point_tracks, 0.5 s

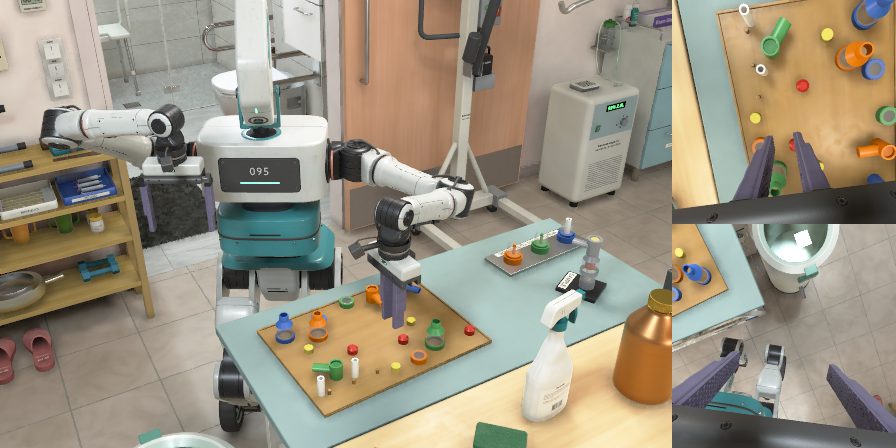R -359 3 1628, 2 87 50, -100 0 4, 128. L 123 202 1508, 3 86 50, -51 -42 75, 29. Base. Camera 1030, -2 -87 -50
0: (174.3, 177.8, 1.569)
1: (212.8, 224.1, 1.625)
2: (150.0, 224.2, 1.632)
10: (392.5, 270.4, 1.448)
11: (385.4, 310.7, 1.526)
12: (398.2, 322.4, 1.490)
base: (0.000, 0.000, 0.000)

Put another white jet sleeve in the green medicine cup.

0: (174.3, 178.1, 1.569)
1: (212.8, 224.3, 1.626)
2: (150.0, 224.4, 1.632)
10: (357.4, 291.3, 1.392)
11: (351.6, 332.4, 1.470)
12: (364.1, 345.0, 1.433)
